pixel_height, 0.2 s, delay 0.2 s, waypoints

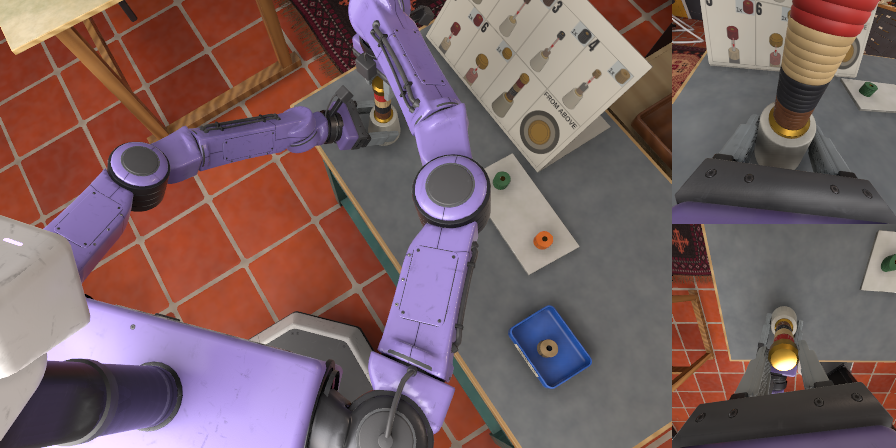R -7 872 539, -1 100 0, 67 0 -74, 39. L -4 1025 541, 83 47 29, 33 0 -94, 67. Base. Camera 1070, -10 95 29, 99 11 0

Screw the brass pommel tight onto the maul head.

R381083198499611500461 L384120045501499500490 B500500500
